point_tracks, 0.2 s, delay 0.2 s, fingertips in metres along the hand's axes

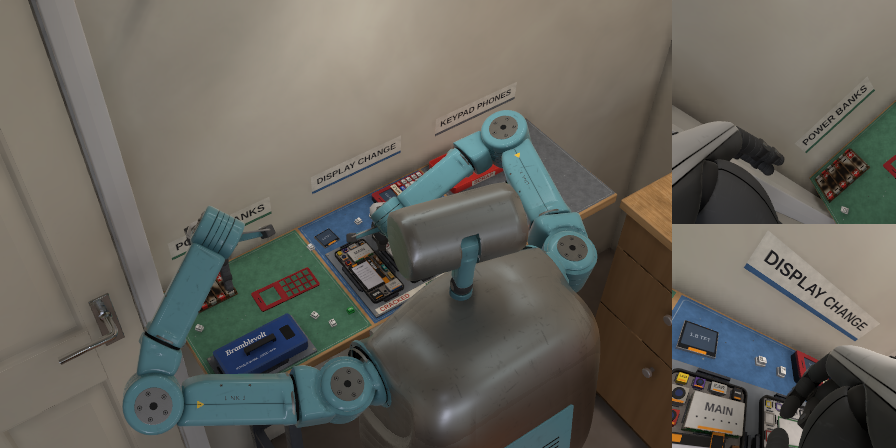R 99 36 1979, 3 64 77, -6 -76 64, 5, tips 18 33 106, 18 61 108, 7 44 74. L -223 73 1599, 4 67 74, 53 61 -58, 96, tips 15 12 123, 21 -106 124, 4 -106 125. Base. Camera 1551, -4 -67 -74
0: (379.2, 203.7, 1.887)
1: (379.5, 243.1, 1.971)
2: (378.5, 234.5, 1.987)
3 thumb: (0.018, 0.033, 0.106)
4 index: (0.018, 0.061, 0.108)
5 middle: (0.007, 0.044, 0.074)
10: (202.8, 218.8, 1.509)
11: (227.5, 283.9, 1.565)
12: (198.6, 243.1, 1.632)
13 thumb: (0.015, 0.012, 0.123)
14 index: (0.021, -0.106, 0.124)
15 middle: (0.004, -0.106, 0.125)
base: (0.000, 0.000, 0.000)

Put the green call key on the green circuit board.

0: (354.9, 236.0, 1.840)
1: (357.4, 275.1, 1.923)
2: (353.3, 266.6, 1.939)
3 thumb: (0.018, 0.032, 0.106)
10: (202.7, 219.0, 1.509)
11: (227.4, 284.1, 1.565)
12: (198.5, 243.2, 1.632)
